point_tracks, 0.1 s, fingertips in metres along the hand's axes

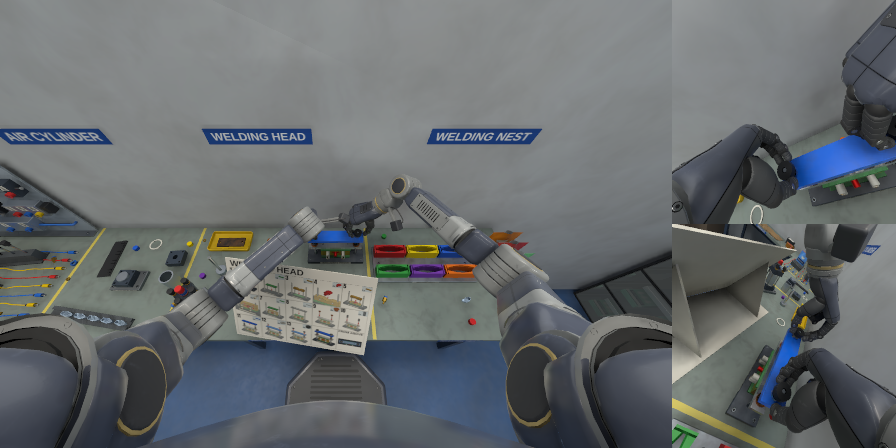R 79 31 777, 1 58 81, -100 -3 3, 28, tips 15 26 125, 24 68 126, 7 69 125, -10 40 62, -21 39 56. L -77 28 774, 1 58 82, 20 80 -57, 24, tips 17 -28 124, 23 -66 125, 6 -68 125, -10 -40 59, -21 -41 53. Base. Head 0 54. Camera 821, 0 -58 -81
0: (360.6, 210.1, 0.680)
1: (364.7, 232.0, 0.777)
2: (350.8, 231.6, 0.778)
3 thumb: (0.015, 0.026, 0.125)
4 index: (0.024, 0.068, 0.126)
5 middle: (0.007, 0.069, 0.125)
6 ring: (-0.010, 0.040, 0.062)
7 little: (-0.021, 0.039, 0.056)
10: (309.0, 209.4, 0.676)
11: (313.6, 236.4, 0.762)
12: (311.8, 226.0, 0.787)
13 thumb: (0.017, -0.028, 0.124)
14 index: (0.023, -0.066, 0.125)
15 middle: (0.006, -0.068, 0.125)
16 ring: (-0.010, -0.040, 0.059)
17 little: (-0.021, -0.041, 0.053)
base: (0.000, 0.000, 0.000)
head: (0.000, 0.950)

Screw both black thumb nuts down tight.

0: (360.3, 209.7, 0.680)
1: (363.1, 230.4, 0.780)
2: (351.3, 232.5, 0.775)
3 thumb: (0.015, 0.029, 0.124)
4 index: (0.023, 0.066, 0.125)
5 middle: (0.007, 0.068, 0.125)
6 ring: (-0.010, 0.041, 0.066)
7 little: (-0.021, 0.039, 0.060)
10: (309.2, 209.4, 0.677)
11: (314.0, 234.0, 0.768)
12: (311.0, 228.3, 0.782)
13 thumb: (0.016, -0.040, 0.121)
14 index: (0.023, -0.061, 0.124)
15 middle: (0.006, -0.062, 0.123)
16 ring: (-0.010, -0.041, 0.062)
17 little: (-0.021, -0.040, 0.056)
